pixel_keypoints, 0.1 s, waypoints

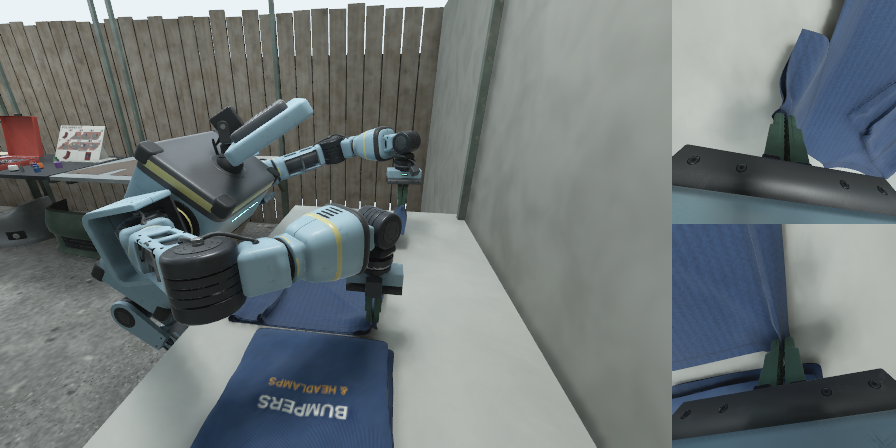R 79 197 646, 1 92 38, 99 6 -16, 4. L 230 -74 1054, 0 92 39, -100 -3 6, 3. Base. Camera 481, 0 -92 -39

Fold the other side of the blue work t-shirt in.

R535558497529628497537630499 L557408498552459498556458499 B500500500
